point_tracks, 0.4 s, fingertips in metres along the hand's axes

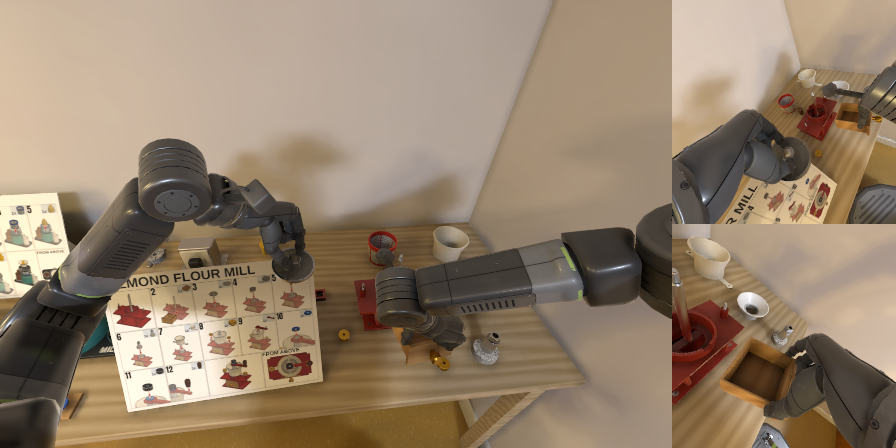R 186 227 565, -3 74 67, 97 -13 18, 54, tips 15 0 125, 15 93 126, 6 45 63, -10 42 56, -22 41 51. L -73 57 473, 22 83 51, -48 55 -68, 7, tips 15 -31 124, 15 -61 126, 7 -45 62, -10 -43 55, -22 -42 51. Base. Camera 691, 0 -78 -63
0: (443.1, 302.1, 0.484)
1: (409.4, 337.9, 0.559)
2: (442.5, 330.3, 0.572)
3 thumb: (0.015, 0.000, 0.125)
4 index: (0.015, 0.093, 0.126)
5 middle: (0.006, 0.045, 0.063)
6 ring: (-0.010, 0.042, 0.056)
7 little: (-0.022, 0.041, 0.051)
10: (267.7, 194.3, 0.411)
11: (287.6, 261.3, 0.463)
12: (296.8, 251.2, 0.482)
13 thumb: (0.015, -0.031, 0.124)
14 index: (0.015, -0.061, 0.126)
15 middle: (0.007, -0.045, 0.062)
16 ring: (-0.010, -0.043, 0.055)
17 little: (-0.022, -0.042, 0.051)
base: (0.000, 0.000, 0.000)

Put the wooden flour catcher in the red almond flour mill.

0: (425.8, 311.7, 0.547)
1: (400.5, 341.5, 0.623)
2: (424.5, 336.3, 0.634)
3 thumb: (0.017, 0.037, 0.122)
4 index: (0.017, 0.056, 0.123)
6 ring: (-0.010, 0.042, 0.057)
7 little: (-0.021, 0.042, 0.051)
10: (267.8, 194.5, 0.411)
11: (288.8, 260.1, 0.466)
12: (295.6, 252.7, 0.480)
13 thumb: (0.016, -0.042, 0.121)
14 index: (0.017, -0.050, 0.122)
15 middle: (0.006, -0.045, 0.062)
16 ring: (-0.010, -0.044, 0.055)
17 little: (-0.021, -0.041, 0.051)
